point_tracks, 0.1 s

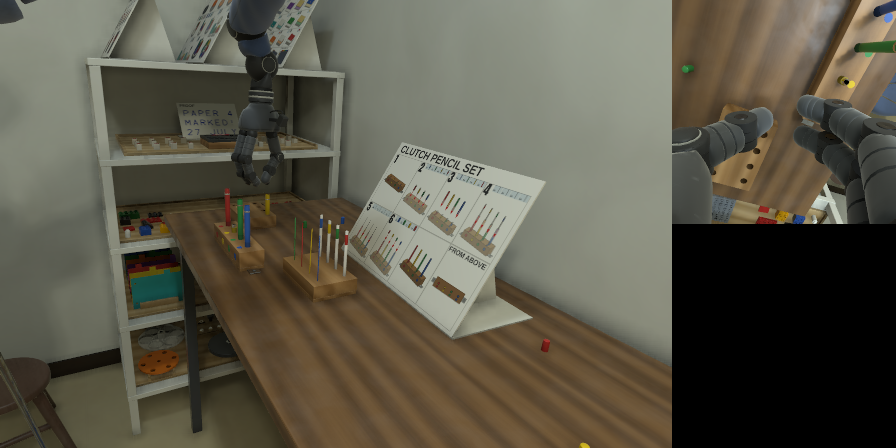R -192 -118 1101, -7 97 24, -65 14 -74, 19, tips 0 -21 176, 15 21 178, -15 20 178. Base. Camera 412, 5 -95 -32
0: (259.3, 126.5, 1.072)
1: (264.1, 175.1, 1.116)
2: (251.7, 176.1, 1.087)
3: (0.000, -0.021, 0.176)
4: (0.015, 0.021, 0.178)
5: (-0.015, 0.020, 0.178)
base: (0.000, 0.000, 0.000)

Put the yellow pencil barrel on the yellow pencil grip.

0: (262.3, 129.7, 1.124)
1: (267.2, 175.9, 1.169)
2: (255.4, 177.0, 1.139)
3: (0.000, -0.022, 0.176)
